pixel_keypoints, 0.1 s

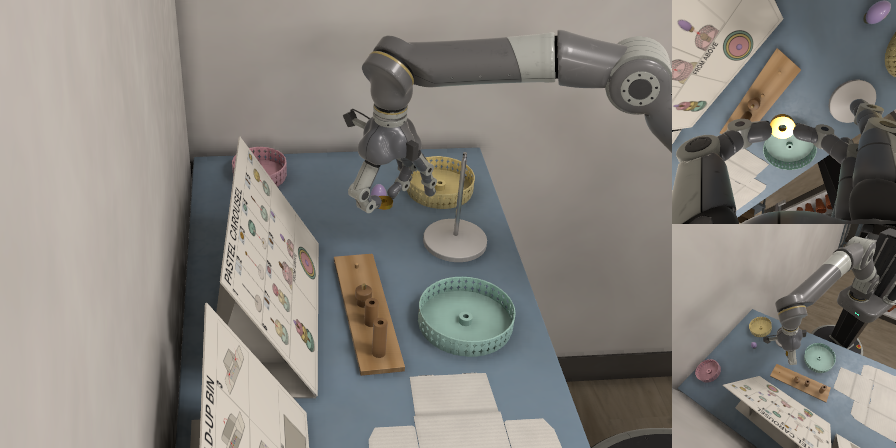R 90 -44 1776, -2 79 61, 71 -41 56, 26, tips 0 -27 158, 30 95 176, 0 22 160, -30 94 176. Base. Camera 1245, 1 -79 -61

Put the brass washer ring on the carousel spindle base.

R569346497561434500570423496t500507497i500500500m500490496r500500500
